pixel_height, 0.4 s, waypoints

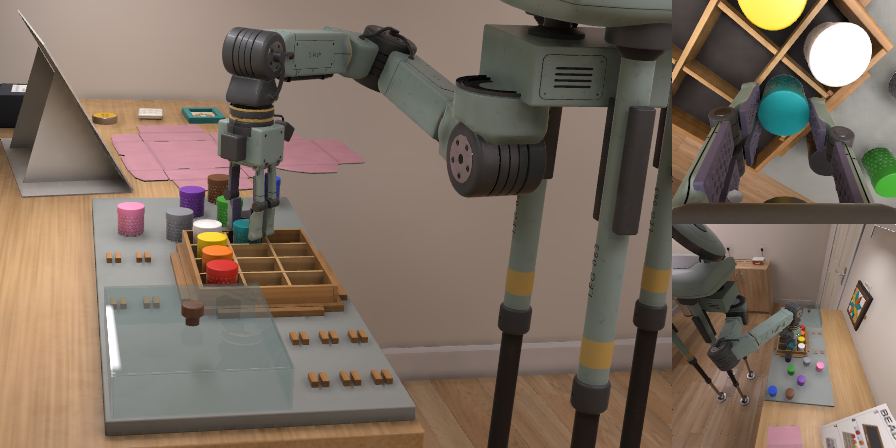R -99 501 1558, 0 100 0, -79 0 61, 40. Base. Camera 576, 2 30 95, 100 -6 0

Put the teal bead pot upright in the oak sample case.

R247220075500500500516 B500500500
